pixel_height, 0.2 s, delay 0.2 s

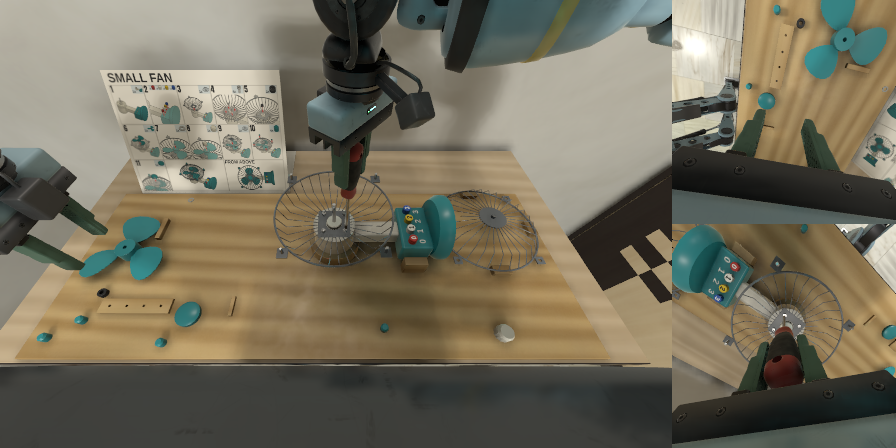R 21 251 274, 0 100 -1, -63 0 -78, 33. L -352 289 169, 0 100 -1, 1 1 100, 46. Base. Head 0 55. Camera 516, 0 82 58, 100 0 0

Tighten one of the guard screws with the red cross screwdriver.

R349171265500399500467 L081244227
